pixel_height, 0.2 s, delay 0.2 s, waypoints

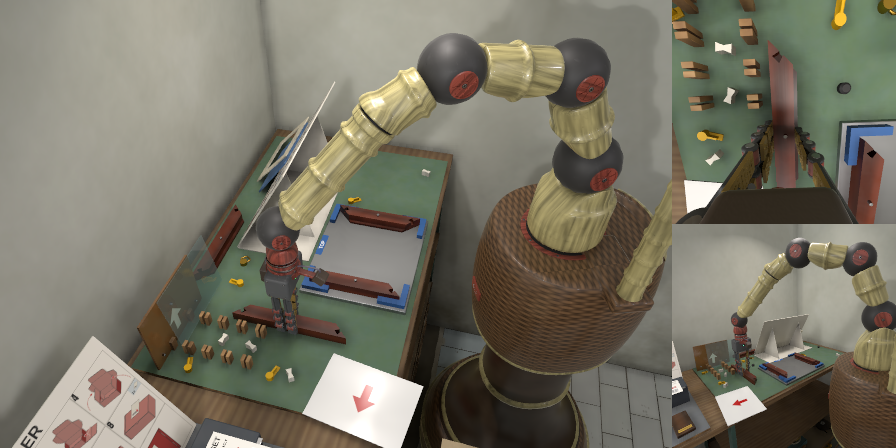R -130 995 742, 0 100 0, 28 0 96, 31. Base. Camera 1035, -2 69 72, 100 3 0

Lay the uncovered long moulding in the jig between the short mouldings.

R301292100500478500469 B500500500
